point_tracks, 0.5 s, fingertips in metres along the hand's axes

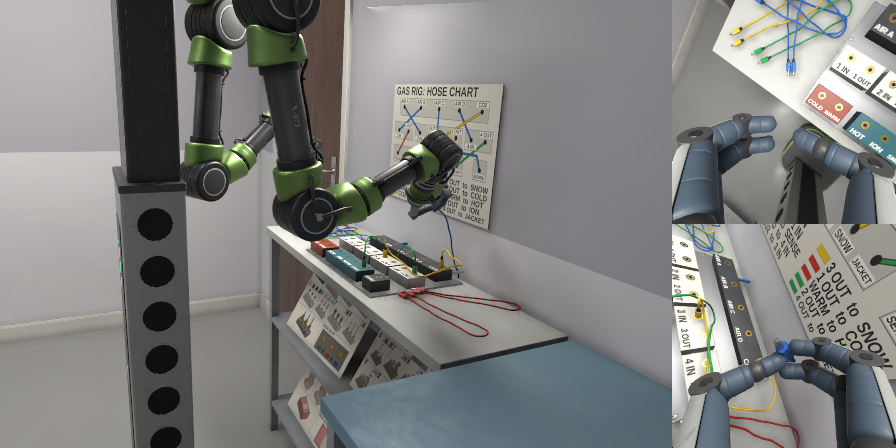R 249 -42 1339, 35 32 88, 79 -61 -9, 0, tips 0 -7 128, 12 13 132, -12 2 128. L -100 -116 1581, -7 83 56, 78 39 -48, 16, tips 0 17 129, 12 -16 131, -12 -16 130. Base. Camera 1334, 3 -97 -24
0: (422.6, 189.0, 1.233)
1: (428.9, 208.9, 1.340)
2: (435.2, 204.1, 1.338)
3 thumb: (0.000, -0.007, 0.128)
4 index: (0.012, 0.013, 0.132)
5 middle: (-0.012, 0.002, 0.128)
10: (303.6, 148.9, 1.514)
11: (306.6, 186.9, 1.573)
12: (297.7, 182.6, 1.590)
13 thumb: (0.000, 0.017, 0.129)
14 index: (0.012, -0.016, 0.131)
15 middle: (-0.012, -0.016, 0.130)
base: (0.000, 0.000, 0.000)

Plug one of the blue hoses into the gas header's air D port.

0: (414.2, 166.8, 1.285)
1: (433.5, 189.8, 1.373)
2: (440.5, 187.2, 1.362)
3 thumb: (0.000, -0.002, 0.125)
4 index: (0.012, 0.000, 0.124)
5 middle: (-0.012, 0.001, 0.127)
10: (303.7, 148.9, 1.514)
11: (306.6, 186.9, 1.573)
12: (297.7, 182.7, 1.590)
14 index: (0.012, -0.017, 0.130)
15 middle: (-0.012, -0.016, 0.131)
